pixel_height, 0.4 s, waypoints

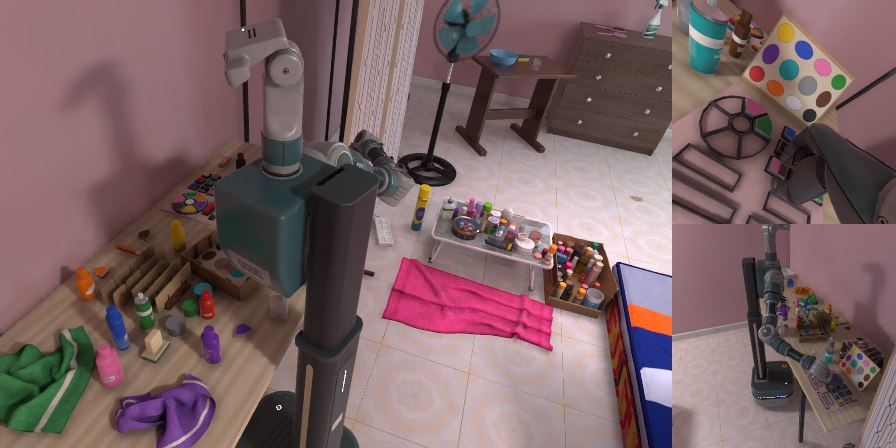R 69 963 1465, 0 100 -1, -94 0 35, 13, tips 15 28 124, 16 66 126, 7 45 68, -10 42 60, -22 41 55. Base. Camera 988, 5 61 79, 100 -9 0

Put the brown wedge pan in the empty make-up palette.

R331183032500500500501t500500500i499500500m499499505r500500503l501498503 B500500500
